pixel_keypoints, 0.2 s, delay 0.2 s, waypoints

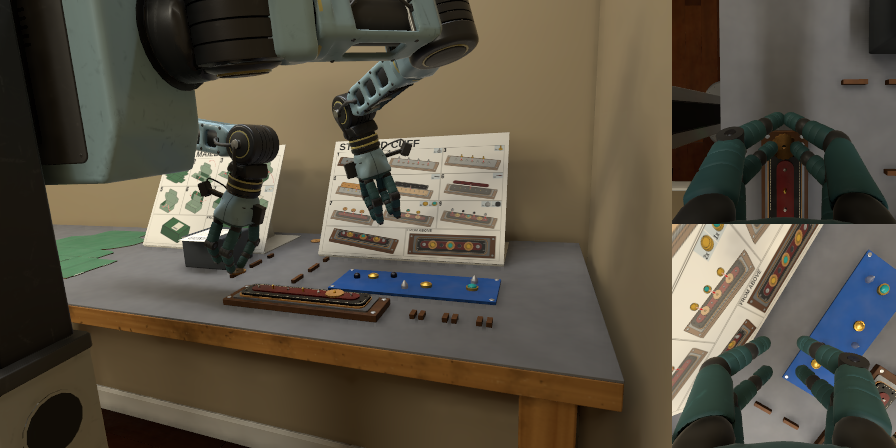R 102 -23 937, 30 93 23, 17 19 -97, 26, tips 19 -21 131, 19 21 131, -19 21 131, -19 -21 131. L -198 66 831, -26 91 32, 41 -20 89, 0, tips 19 7 130, 19 -7 131, -19 -15 131, -19 15 131. Base. Camera 293, -6 -98 -20

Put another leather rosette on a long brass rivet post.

R531399501545479503551485497i500500500m500500500r500500500 L440467466429558468423562467t500498499i500503499m500505499r500495499
